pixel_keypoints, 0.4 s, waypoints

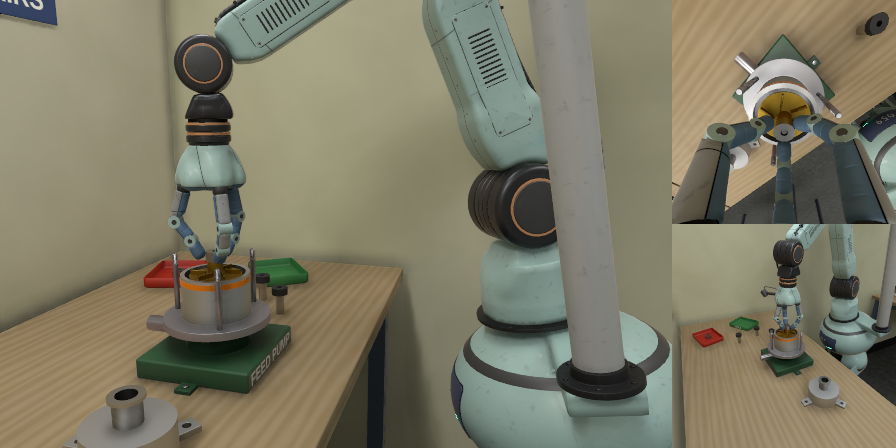R -173 36 741, 0 98 21, 100 0 -1, 27, tips 0 -21 146, 18 11 147, -19 11 147. Base. Camera 356, 0 -98 -20

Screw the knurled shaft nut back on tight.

R374411500369536500388537500t500502500i496497500m505496500 B500500500
